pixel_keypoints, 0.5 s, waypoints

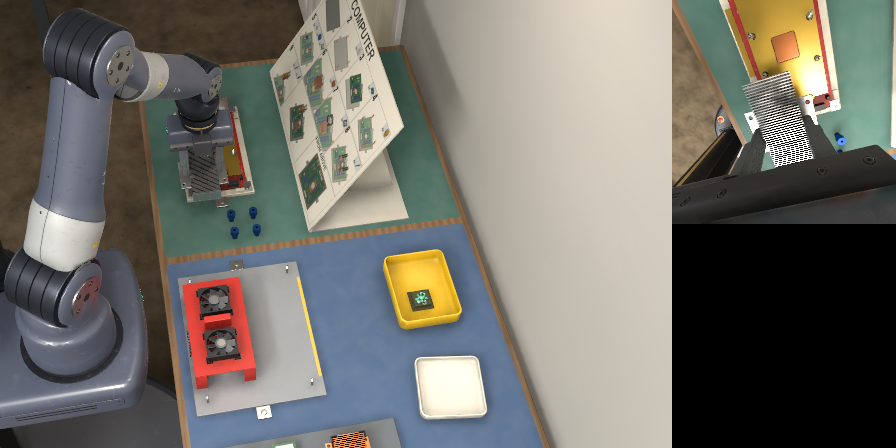R -245 -106 1774, -6 60 79, 98 -13 18, 49. Base. Camera 2269, 6 -59 -80

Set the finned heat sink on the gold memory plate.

R373293536361363535391358534 B500500500
